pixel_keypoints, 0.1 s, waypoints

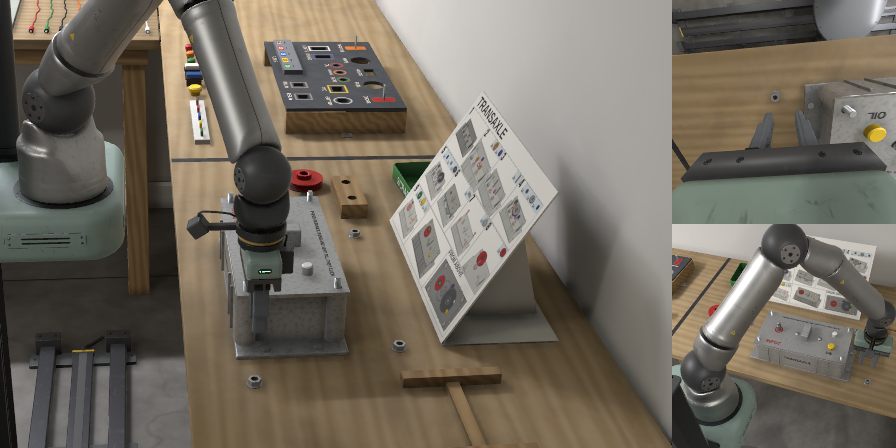R -111 132 1598, -6 89 46, -17 -46 87, 31. Camera 957, 6 -89 -46

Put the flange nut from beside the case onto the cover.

R421583505421707505417676505
